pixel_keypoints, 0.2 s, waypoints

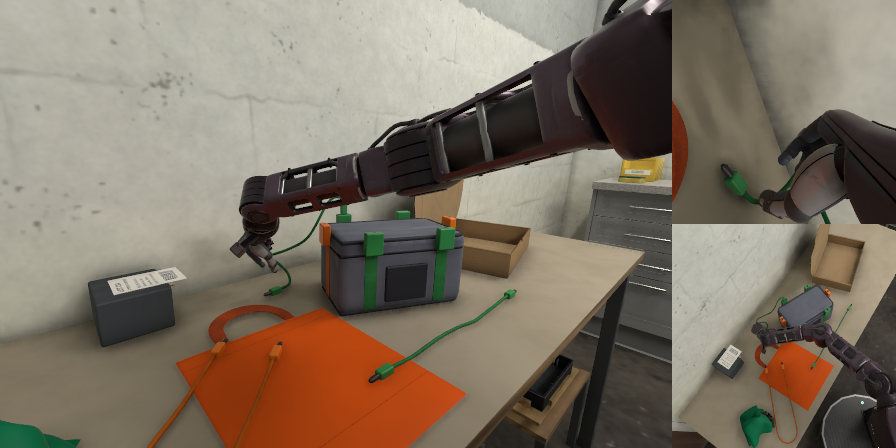R -145 88 701, 33 77 56, -74 -16 65, 17, tips 13 19 104, 12 60 106, 5 36 62, -8 34 56, -18 33 50. Base. Camera 314, 1 -97 -22

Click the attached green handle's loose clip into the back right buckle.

R405502508437569511429563505t500499500m500500500r500500499l500500500 B500500500
